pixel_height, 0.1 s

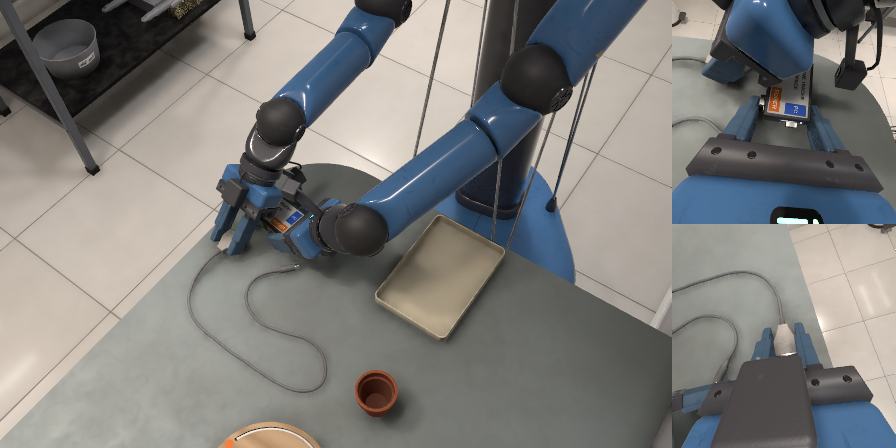R -224 936 620, -46 74 -49, -73 0 69, 31. L -118 938 646, -53 68 51, 69 0 72, 67. Camera 958, -4 82 57, 100 5 0

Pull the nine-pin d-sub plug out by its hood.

R226241023500500500469 L290226020500500500490
